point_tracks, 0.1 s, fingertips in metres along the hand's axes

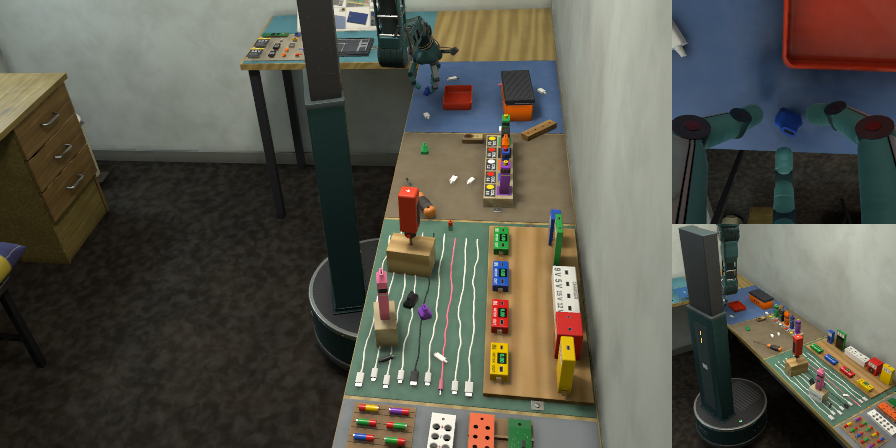R 318 -481 2397, 11 78 61, -62 54 -58, 47, tips 0 -31 152, 28 16 152, -28 16 153. Base. Camera 1148, -10 -79 -61
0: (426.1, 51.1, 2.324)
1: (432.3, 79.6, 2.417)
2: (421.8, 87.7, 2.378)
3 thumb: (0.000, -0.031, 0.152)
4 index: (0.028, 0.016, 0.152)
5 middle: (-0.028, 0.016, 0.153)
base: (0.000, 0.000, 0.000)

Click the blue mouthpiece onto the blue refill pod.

0: (426.2, 55.0, 2.333)
1: (430.7, 84.5, 2.419)
2: (423.6, 90.1, 2.393)
3 thumb: (0.000, -0.019, 0.152)
4 index: (0.018, 0.010, 0.152)
5 middle: (-0.017, 0.010, 0.153)
base: (0.000, 0.000, -0.001)
